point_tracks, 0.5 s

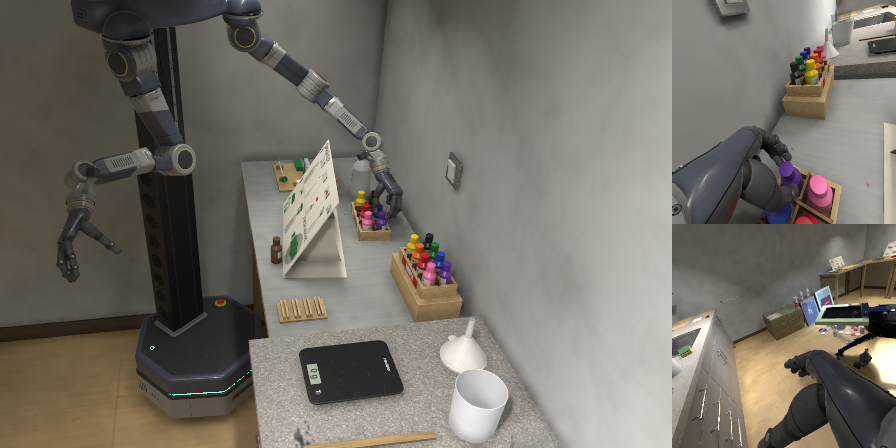R -562 88 1337, 61 79 2, -53 43 -73, 96, tips 15 -12 123, 21 106 124, 4 106 125, -13 107 122, -28 104 102. L 154 -36 1892, -26 94 24, -80 -35 48, 31, tips 15 -23 125, 24 -69 126, 7 -69 125, -10 -40 65, -21 -39 59. Base. Camera 1067, 6 -84 -54
0: (63.2, 219.8, 1.335)
1: (115.1, 249.1, 1.380)
2: (73.5, 272.7, 1.295)
3: (0.015, -0.012, 0.123)
4: (0.021, 0.106, 0.124)
5: (0.004, 0.106, 0.125)
6: (-0.013, 0.107, 0.122)
7: (-0.028, 0.104, 0.102)
10: (391.8, 177.5, 1.863)
11: (375.1, 209.6, 1.904)
12: (388.1, 214.8, 1.880)
13: (0.015, -0.023, 0.125)
14: (0.024, -0.069, 0.126)
15: (0.007, -0.069, 0.125)
16: (-0.010, -0.040, 0.065)
17: (-0.021, -0.039, 0.059)
base: (0.000, 0.000, 0.000)

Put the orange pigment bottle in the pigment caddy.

0: (63.3, 219.8, 1.334)
1: (115.2, 249.1, 1.380)
2: (73.6, 272.7, 1.295)
10: (391.8, 160.2, 1.839)
11: (373.3, 191.5, 1.890)
12: (387.1, 198.3, 1.854)
13: (0.015, -0.020, 0.124)
14: (0.024, -0.075, 0.125)
15: (0.007, -0.074, 0.125)
16: (-0.010, -0.040, 0.066)
17: (-0.021, -0.040, 0.059)
